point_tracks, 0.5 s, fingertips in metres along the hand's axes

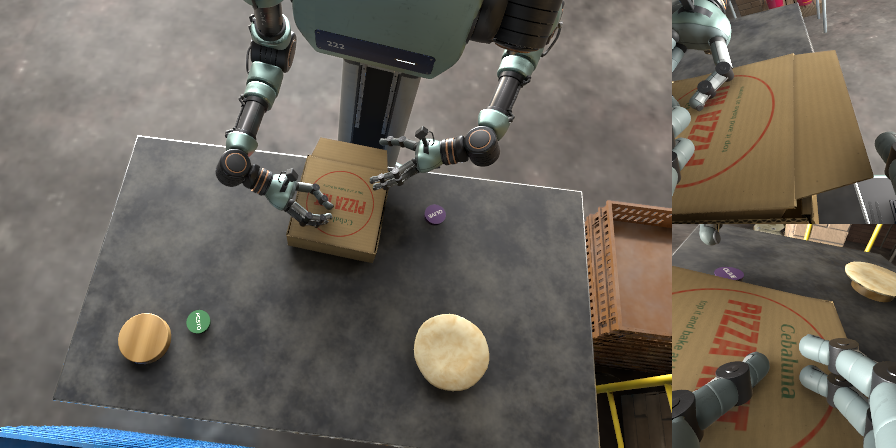R -25 -30 1179, 88 40 26, -19 79 -59, 20, tips 0 -19 145, 12 18 147, -12 18 147. L 110 -149 1197, -91 9 40, 19 -78 60, 124, tips 0 71 146, 12 -70 147, -12 -70 147. Base. Camera 1172, 3 -38 -93
0: (278.2, 188.8, 1.148)
1: (326.0, 203.9, 1.191)
2: (322.6, 216.8, 1.168)
3 thumb: (0.000, -0.019, 0.145)
4 index: (0.012, 0.018, 0.147)
5 middle: (-0.012, 0.018, 0.147)
10: (430.2, 153.4, 1.148)
11: (384.6, 140.5, 1.240)
12: (376.6, 182.7, 1.154)
13 thumb: (0.000, 0.071, 0.146)
14 index: (0.012, -0.070, 0.147)
15 middle: (-0.012, -0.070, 0.147)
base: (0.000, 0.000, 0.000)

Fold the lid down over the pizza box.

0: (278.1, 189.1, 1.148)
1: (325.8, 204.0, 1.191)
2: (322.4, 217.2, 1.168)
3 thumb: (0.000, -0.019, 0.146)
10: (421.3, 150.5, 1.149)
11: (377.0, 137.1, 1.241)
12: (368.0, 180.3, 1.159)
